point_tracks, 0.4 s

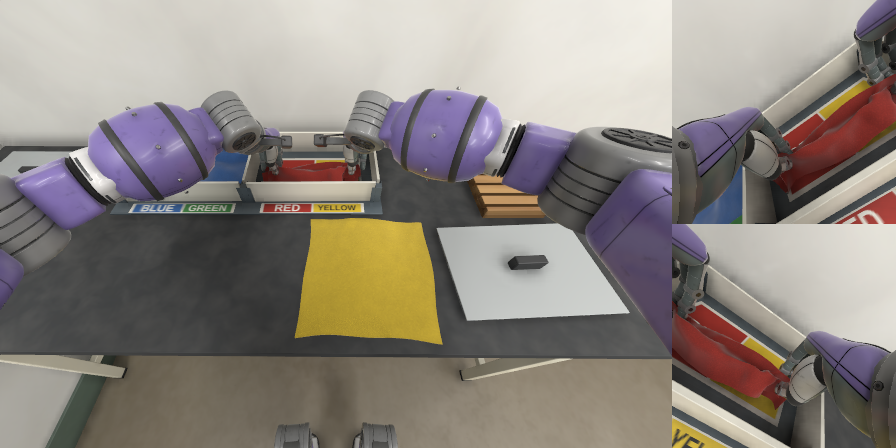R 37 -136 623, 0 56 83, -2 -83 56, 1, tips 15 40 123, 21 55 125, 4 56 125, -12 51 122. L -146 -134 621, 0 56 83, -3 83 -56, 0, tips 15 -41 123, 23 -53 125, 5 -53 125, -12 -48 121. Base. Head 0 54. Camera 471, 0 -58 -81
0: (353.3, 122.9, 0.523)
1: (350.6, 170.0, 0.617)
2: (350.1, 163.9, 0.628)
3: (0.015, 0.040, 0.123)
4: (0.021, 0.055, 0.125)
5: (0.004, 0.056, 0.125)
6: (-0.012, 0.051, 0.122)
10: (263.2, 123.6, 0.522)
11: (273.8, 170.4, 0.615)
12: (275.2, 164.6, 0.626)
13: (0.015, -0.041, 0.123)
14: (0.023, -0.053, 0.125)
15: (0.005, -0.053, 0.125)
16: (-0.012, -0.048, 0.121)
base: (0.000, 0.000, 0.000)
head: (0.001, 0.949)

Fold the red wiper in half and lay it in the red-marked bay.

0: (354.0, 109.0, 0.511)
1: (351.1, 159.1, 0.604)
2: (350.6, 153.3, 0.615)
3: (0.020, 0.073, 0.106)
4: (0.019, 0.035, 0.115)
5: (0.004, 0.045, 0.120)
10: (261.7, 109.5, 0.510)
11: (272.8, 159.4, 0.603)
12: (274.1, 153.7, 0.615)
13: (0.020, -0.074, 0.105)
14: (0.019, -0.032, 0.115)
15: (0.005, -0.042, 0.120)
16: (-0.012, -0.047, 0.121)
